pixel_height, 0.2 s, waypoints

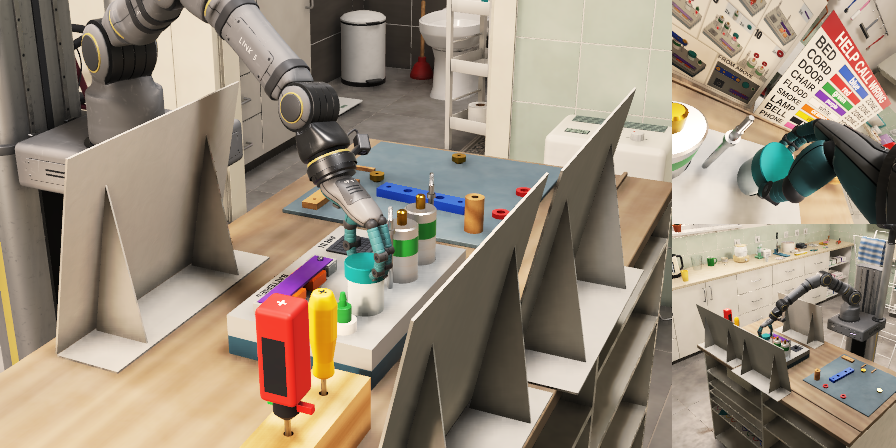R 31 563 1197, 2 100 0, 54 -1 -84, 48, tips 13 8 104, 20 69 106, 5 68 105. Base. Camera 689, -1 39 92, 100 1 0

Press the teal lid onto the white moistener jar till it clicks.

R365263124500500500485t501522497i499489499m500489498 B500500500
